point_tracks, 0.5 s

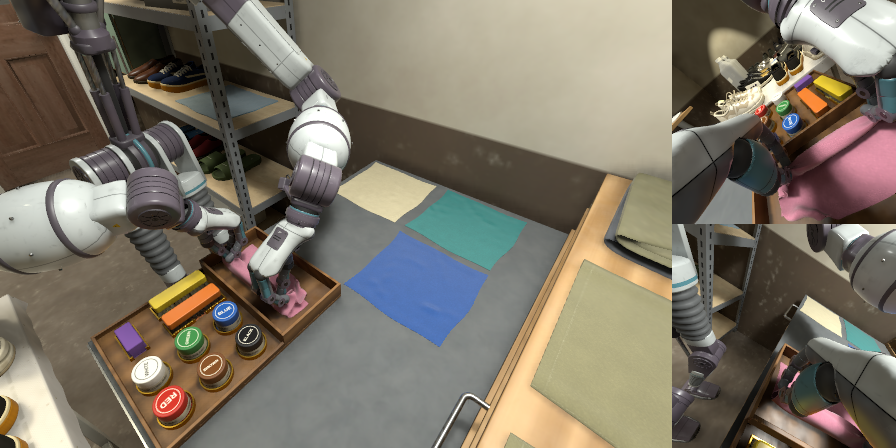R -271 75 778, -8 79 61, 66 -41 63, 0, tips 23 66 148, 30 81 153, 6 65 152. L -118 144 691, 7 80 60, 67 -48 57, 0, tips 24 -56 152, 30 -76 153, 6 -61 155. Base. Camera 606, -2 -77 -64
0: (214.7, 213.6, 0.706)
1: (218.3, 256.2, 0.772)
2: (225.6, 252.2, 0.784)
3: (0.023, 0.066, 0.148)
4: (0.030, 0.081, 0.153)
5: (0.006, 0.065, 0.152)
10: (269.2, 248.5, 0.619)
11: (283.3, 288.0, 0.697)
12: (276.2, 293.7, 0.685)
13: (0.024, -0.056, 0.152)
14: (0.030, -0.076, 0.153)
15: (0.006, -0.061, 0.155)
base: (0.000, 0.000, 0.000)

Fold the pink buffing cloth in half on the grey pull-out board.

0: (213.0, 218.4, 0.716)
1: (216.6, 261.6, 0.777)
2: (224.0, 257.8, 0.790)
3: (0.023, 0.071, 0.145)
4: (0.030, 0.075, 0.151)
5: (0.006, 0.063, 0.151)
10: (270.0, 256.6, 0.621)
11: (281.9, 293.5, 0.703)
12: (274.8, 299.3, 0.691)
13: (0.024, -0.075, 0.143)
14: (0.030, -0.066, 0.150)
15: (0.006, -0.052, 0.150)
